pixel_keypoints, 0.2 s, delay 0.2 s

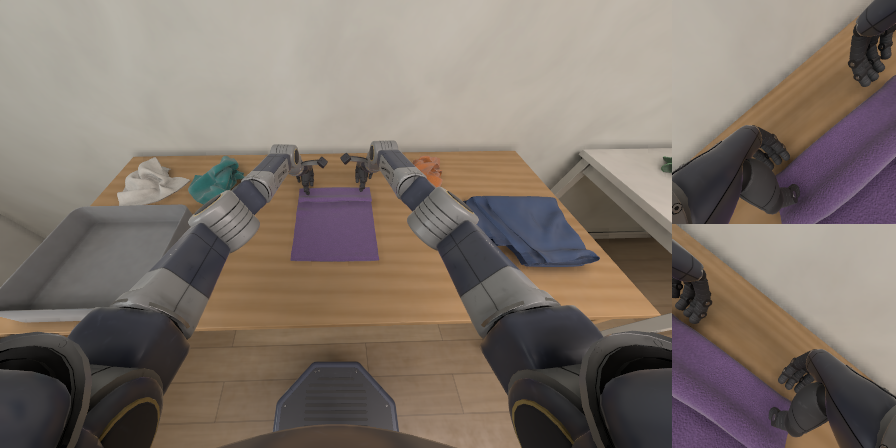R 93 -154 863, -7 65 76, -11 -76 64, 35, tips 15 22 125, 21 72 126, 4 71 126, -12 72 122, -28 73 109. L -105 -142 869, 7 66 75, -11 75 -65, 37, tips 15 -21 124, 21 -71 125, 4 -73 125, -12 -71 122, -28 -72 110. Base. Head 0 52. Camera 1426, 0 -62 -79

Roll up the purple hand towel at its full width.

R528398500524444505522433496t500501500i500499500m500499500r500499500l500500500 L467404498471449503474438494t500498500i500501500m500502500r500501500l500501500 B500500500 E501500
